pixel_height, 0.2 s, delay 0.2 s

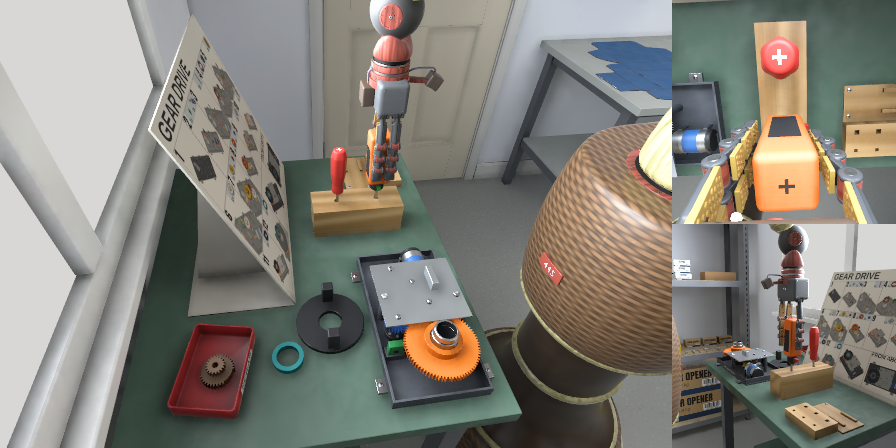R 94 460 669, -1 100 0, -14 0 99, 54. Base. Camera 617, 1 69 73, 100 -2 0

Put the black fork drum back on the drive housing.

R383123241500500499540 B500500500
